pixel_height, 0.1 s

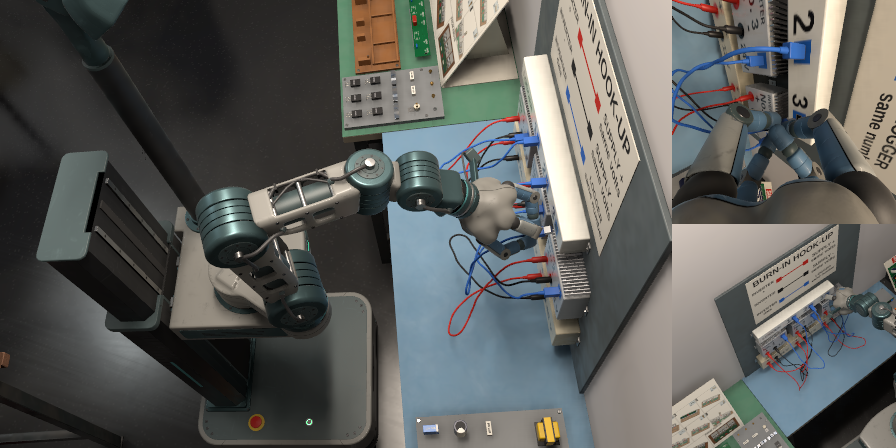R 172 1054 544, 72 70 0, 49 -51 -71, 0, tips 0 -18 155, 3 0 149, 0 -12 135, -20 0 156. Base. Camera 1377, -14 87 48, 99 16 0

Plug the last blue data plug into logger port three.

R534226327495497512500t500518490i489500492m500510510r529498482
